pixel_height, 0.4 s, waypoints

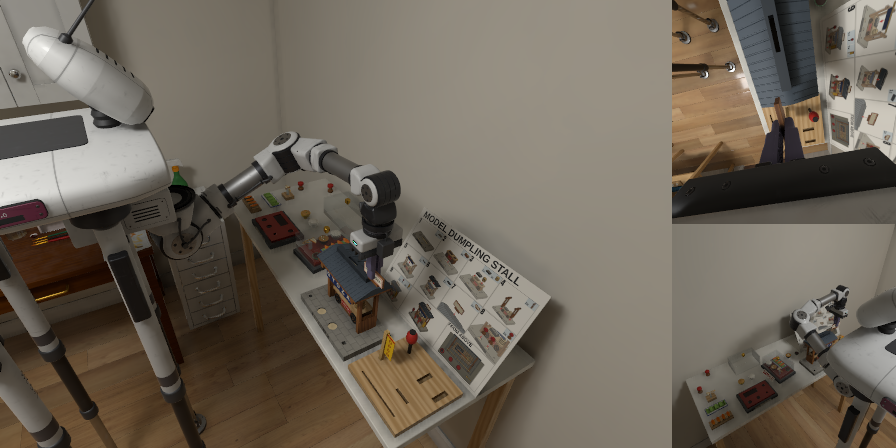R 96 606 692, 1 100 0, 87 -1 49, 5. Base. Camera 862, 1 56 83, 100 -1 0

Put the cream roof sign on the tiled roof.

R356247262501501501496 B500500500
